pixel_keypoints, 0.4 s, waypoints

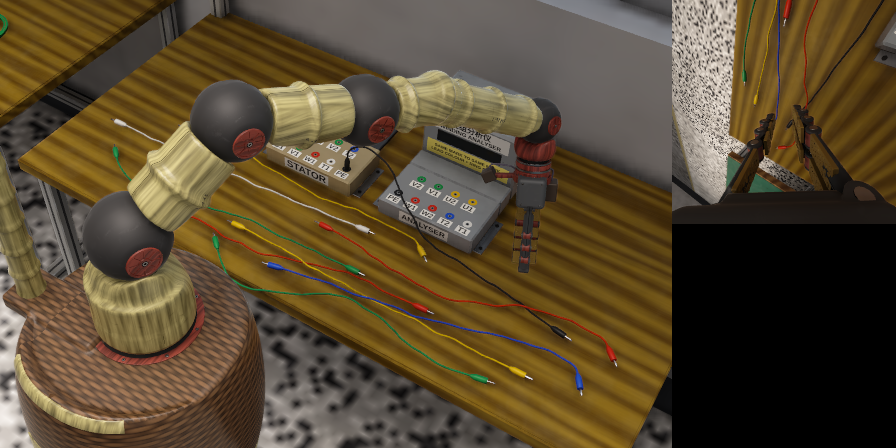R 363 66 1792, 0 91 41, 19 -41 89, 28. Base. Camera 1511, 1 -68 -73

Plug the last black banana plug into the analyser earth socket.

R736530483719608504729587496 B500500500
